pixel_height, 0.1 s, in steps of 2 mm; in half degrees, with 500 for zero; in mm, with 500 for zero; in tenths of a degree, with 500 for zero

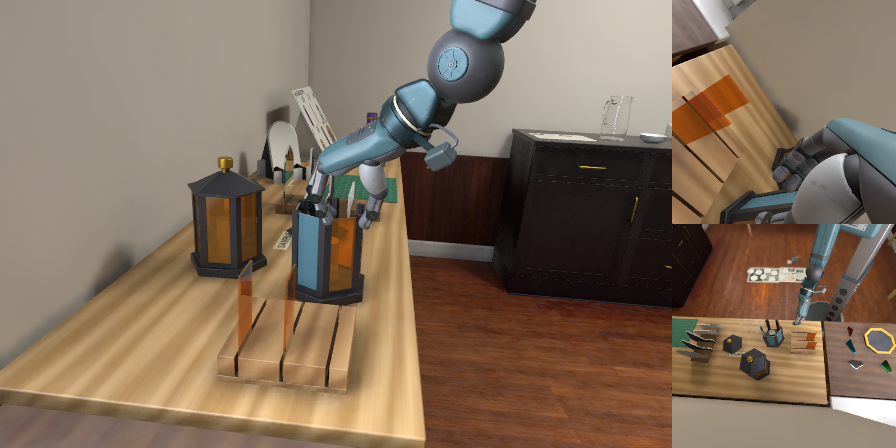R 23 191 580, 2 95 32, -97 -5 23, 32, tips 15 23 124, 21 70 125, 4 70 125. Base. Camera 1123, 2 33 94, 100 -5 0

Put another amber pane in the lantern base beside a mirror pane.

R345218466504492496501t500500500i500500500m500501500 B500500500
